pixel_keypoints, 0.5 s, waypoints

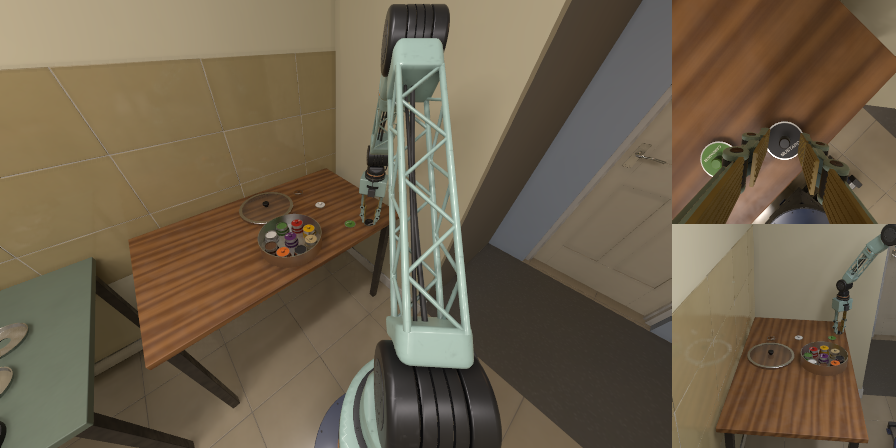R 173 -29 1157, 0 76 65, 95 20 -23, 44. Base. Camera 769, 0 -76 -65

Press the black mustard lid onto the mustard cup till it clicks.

R535461501530489497534491505 B500500500
